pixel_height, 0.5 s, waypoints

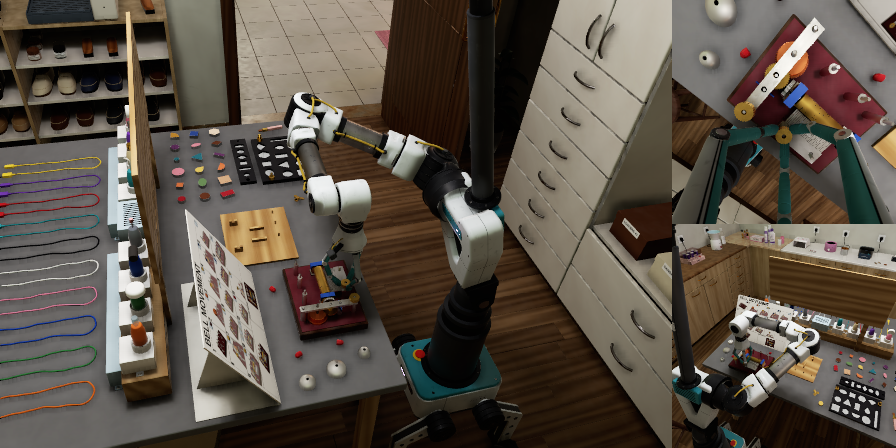R 91 1160 1056, 0 100 -1, -45 1 89, 18, tips 0 -15 198, 13 7 198, -14 9 199. Base. Camera 1228, 4 67 74, 100 -6 0

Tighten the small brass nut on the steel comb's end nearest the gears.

R345282069501636499486t500512496i485491494m516487493 B500500500
